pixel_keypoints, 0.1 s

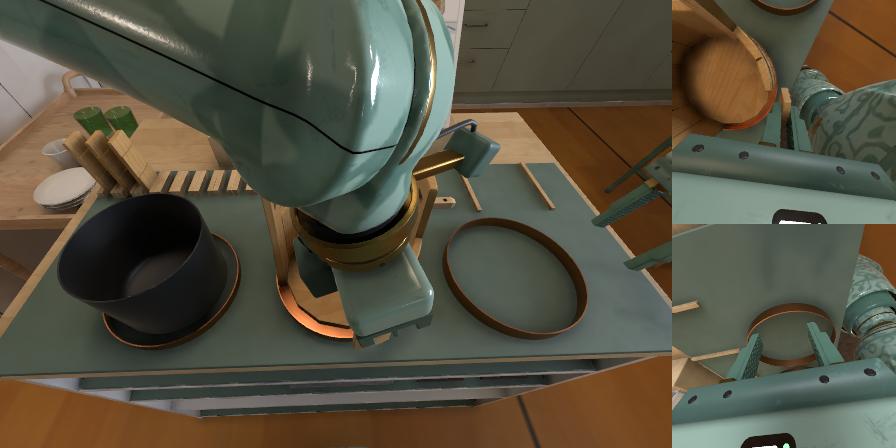R 385 21 377, -33 60 73, 4 78 -62, 60. L 40 73 267, 21 59 78, 25 74 -63, 9. Base. Camera 412, 0 -62 -78

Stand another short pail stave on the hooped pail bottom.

R884426500764488500804560500 L522506503545629513538600492 B500500500
